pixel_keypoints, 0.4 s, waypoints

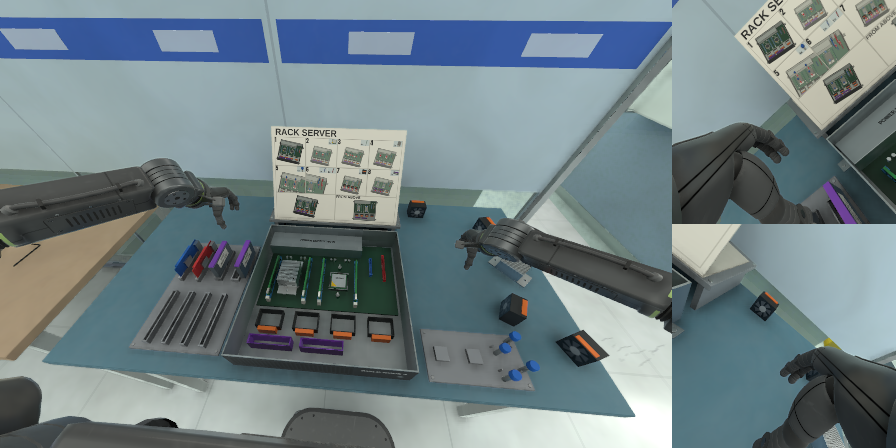R 371 87 644, 5 70 71, 27 -69 67, 70, tips 12 -2 104, 20 81 106, 5 81 105, -8 34 55, -18 33 50. L -290 -23 606, 0 69 72, -8 72 -69, 58, tips 13 -4 105, 20 -75 105, 6 -74 105, -8 -34 56, -18 -33 50. Base. Camera 637, 0 -69 -72

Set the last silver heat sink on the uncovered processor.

R698497527668554537677527513t500500500i500500500m500500500r500500500l500500500 L375431500386504495399471504t500500500i500500500m500500500r500500500l500500500 B500500500
